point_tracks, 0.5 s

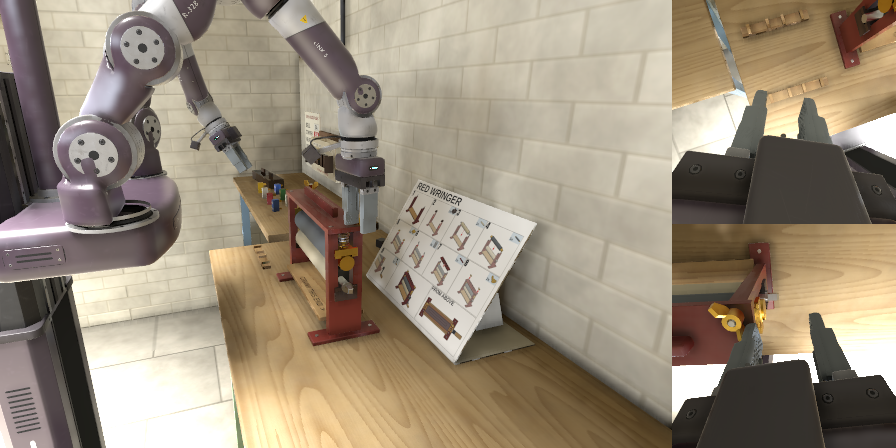R 43 -4 783, 3 95 31, 46 26 -85, 50. L -279 -175 1287, 54 82 18, -13 30 -95, 34. Base. Camera 499, -1 -95 -30
0: (357.9, 155.9, 0.746)
1: (349.2, 216.1, 0.813)
2: (368.5, 225.8, 0.754)
10: (219.8, 131.7, 1.266)
11: (240.1, 167.1, 1.262)
12: (246.2, 164.0, 1.313)
base: (0.000, 0.000, 0.000)

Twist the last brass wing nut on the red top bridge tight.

0: (354.9, 153.0, 0.781)
1: (345.1, 211.1, 0.846)
2: (365.9, 219.7, 0.790)
10: (220.0, 131.7, 1.266)
11: (240.4, 167.1, 1.262)
12: (246.4, 164.1, 1.313)
